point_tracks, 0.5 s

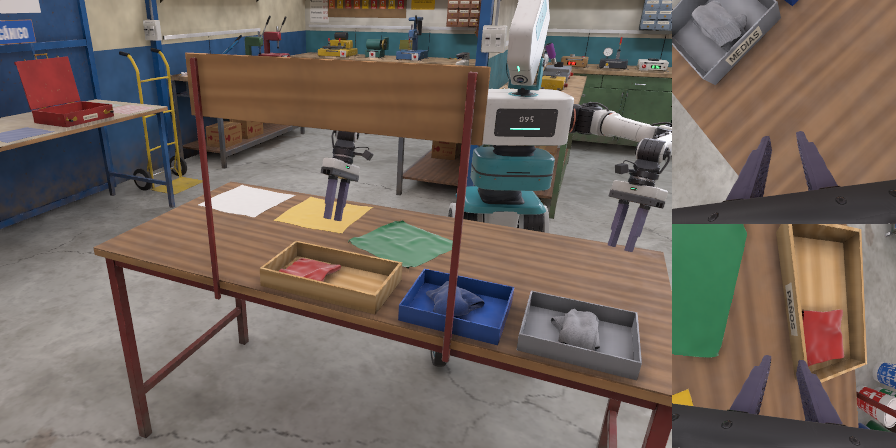R -9 -24 1600, -17 99 -1, -62 -12 -77, 39. L 772 56 1429, -23 96 15, -46 -24 85, 38. Base. Camera 1523, 0 -92 -39
0: (338.8, 176.1, 1.602)
1: (338.1, 216.3, 1.623)
2: (325.9, 213.8, 1.577)
10: (634.1, 200.8, 1.412)
11: (610.4, 240.7, 1.454)
12: (630.2, 246.6, 1.405)
base: (0.000, 0.000, 0.000)

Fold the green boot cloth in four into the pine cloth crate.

0: (342.7, 175.0, 1.621)
1: (346.3, 214.7, 1.639)
2: (330.3, 212.9, 1.607)
10: (633.1, 205.5, 1.392)
11: (607.6, 245.3, 1.433)
12: (628.5, 252.0, 1.387)
